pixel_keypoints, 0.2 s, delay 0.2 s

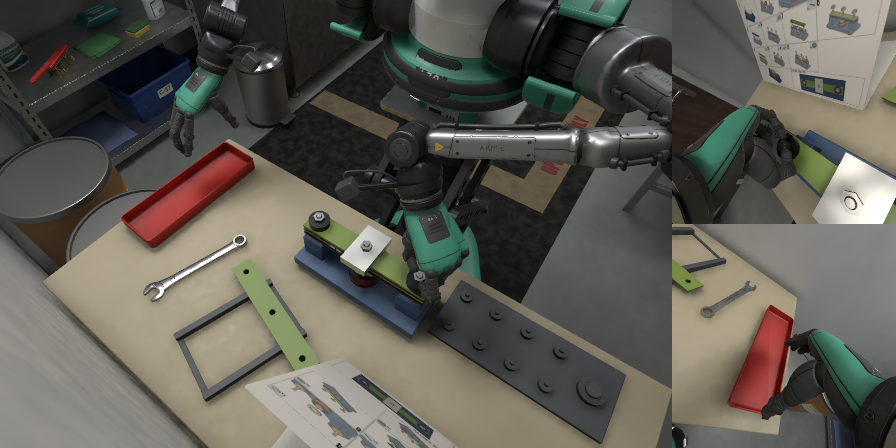R -260 -182 876, 4 60 80, -74 56 -38, 96, tips 15 -12 123, 21 106 124, 4 106 125, -13 107 122, -28 104 102. L 132 89 664, 3 59 81, -39 -74 56, 8, tips 18 -30 107, 21 -61 109, 6 -45 63, -10 -43 56, -22 -42 51. Base. Camera 1542, -3 -60 -80

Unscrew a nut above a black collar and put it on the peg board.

R357294500t500500500 L594521498587571501578599496t499506500i497492499m500502508r500503507l501502505 B500500500
